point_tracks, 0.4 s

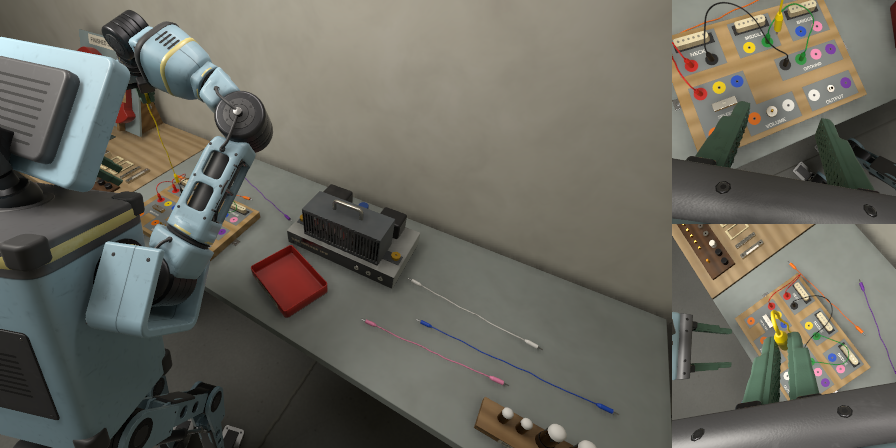R -488 -328 898, -32 27 91, 83 -39 40, 9. L -636 -144 1011, 53 42 74, 41 63 -66, 60. Base. Camera 864, -1 -72 -70
0: (136.6, 63.9, 0.789)
1: (140.0, 97.2, 0.892)
2: (151.8, 94.5, 0.904)
10: (70.7, 149.8, 0.922)
11: (115.8, 181.1, 0.984)
12: (115.9, 166.2, 1.037)
base: (0.000, 0.000, 0.000)

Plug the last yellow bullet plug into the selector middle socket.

0: (136.6, 63.8, 0.789)
1: (141.8, 96.8, 0.894)
2: (150.0, 94.9, 0.902)
10: (84.3, 150.8, 0.942)
11: (127.7, 180.4, 1.008)
12: (127.2, 167.6, 1.054)
